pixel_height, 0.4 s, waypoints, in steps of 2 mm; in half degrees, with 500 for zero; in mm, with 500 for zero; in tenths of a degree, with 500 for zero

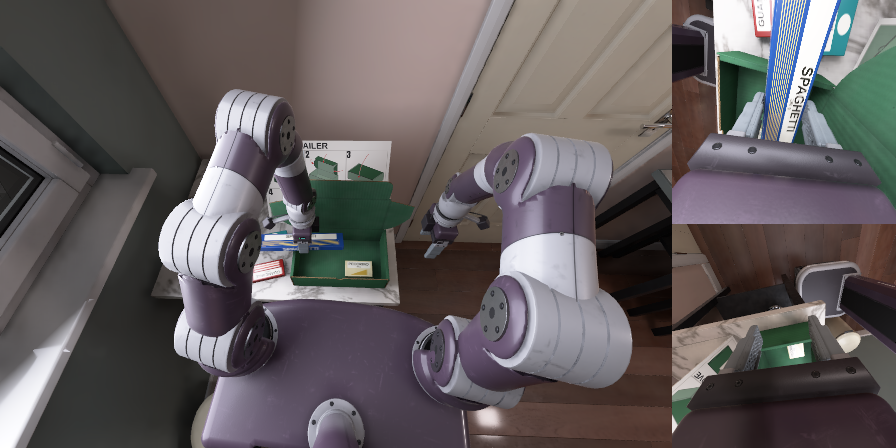R 262 685 340, -7 99 -8, -3 -8 -100, 65. L -98 737 374, -6 100 -1, -5 1 100, 53. Base. Camera 1646, 0 86 51, 100 0 0

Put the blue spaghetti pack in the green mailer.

R429242481500500499500 L345238455518509493490
